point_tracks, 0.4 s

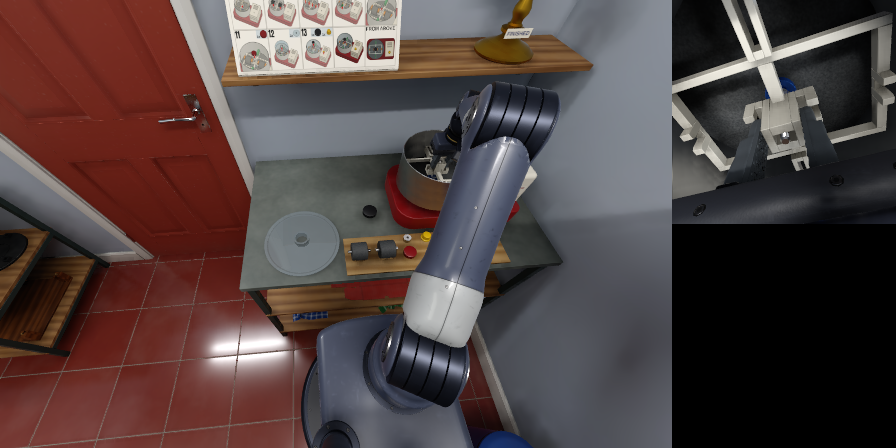R 340 -198 844, -2 41 91, -100 7 -5, 31. Base. Camera 773, 0 -57 -82
0: (455.0, 136.5, 0.735)
1: (446.3, 162.2, 0.846)
2: (431.0, 163.0, 0.843)
base: (0.000, 0.000, 0.000)

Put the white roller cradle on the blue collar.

0: (453.6, 139.5, 0.743)
1: (443.4, 164.8, 0.854)
2: (431.7, 165.5, 0.851)
